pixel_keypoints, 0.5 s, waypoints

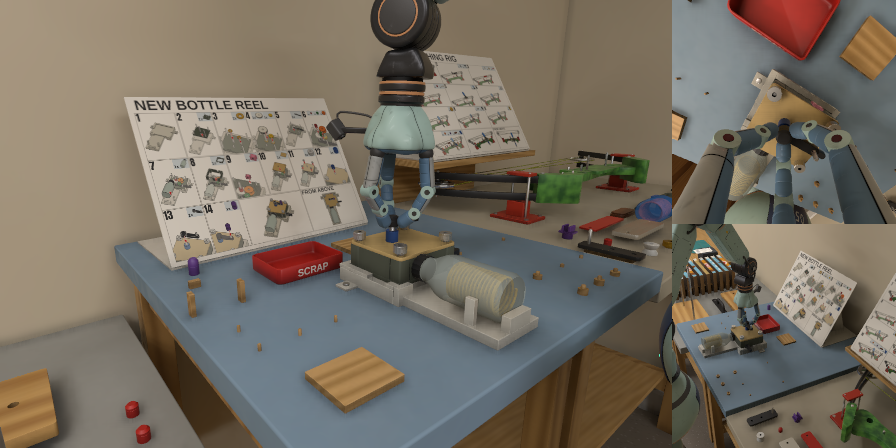R 80 -11 594, -3 97 26, 78 -14 61, 14, tips 0 -16 146, 14 8 146, -12 6 146. Base. Camera 243, -1 -97 -26

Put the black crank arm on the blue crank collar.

R562360502550492509560489496t500507497i491493495m509495495 B500500500
